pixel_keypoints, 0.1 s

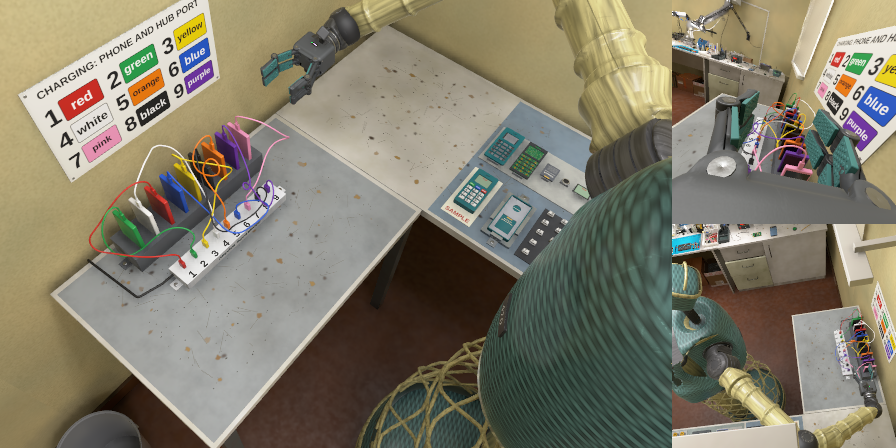R -123 -315 1147, -63 69 -36, -78 -56 28, 72. Camera 1117, 7 -53 -84

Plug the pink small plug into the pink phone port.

R488250492475317488433277495
